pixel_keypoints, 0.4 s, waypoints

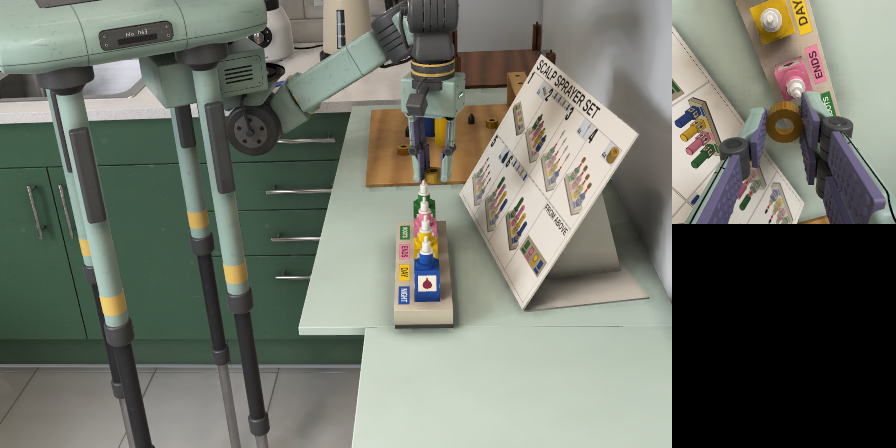R 151 -87 1303, 6 89 45, -90 -14 40, 25. Base. Camera 1585, -7 -89 -44

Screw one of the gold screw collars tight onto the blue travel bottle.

R588344412596465418583462411
